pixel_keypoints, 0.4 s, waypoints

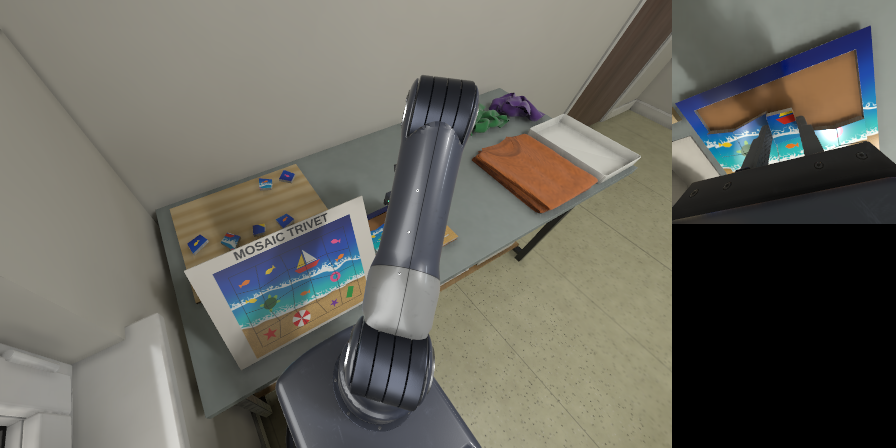R 202 -22 944, 0 60 80, 89 -36 27, 38. Base. Head -29 53. Camera 1590, 0 -60 -80

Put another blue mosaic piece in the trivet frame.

R567455512555496512567489509 B500500500
